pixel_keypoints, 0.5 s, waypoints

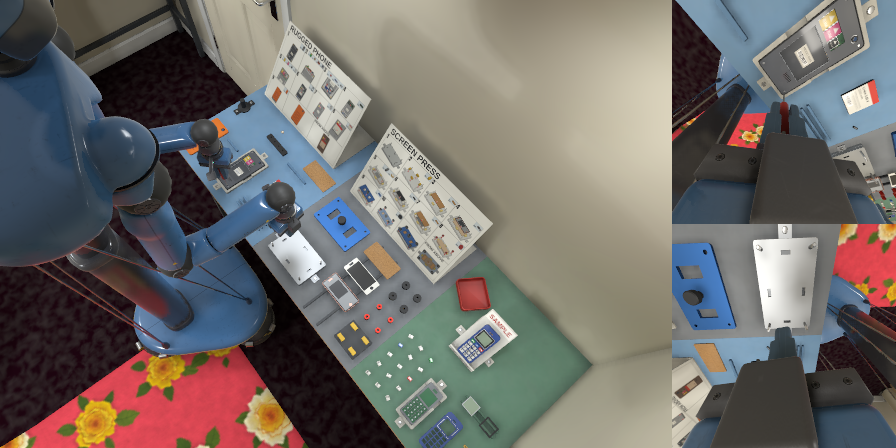R -141 21 1375, 0 41 91, -68 67 -30, 0. L -371 -165 1495, 0 41 91, 99 10 -4, 13. Base. Camera 1407, 0 -40 -92

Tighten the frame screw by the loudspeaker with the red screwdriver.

R448484500456504501449513499 L376394500387420503384427497 B500500500
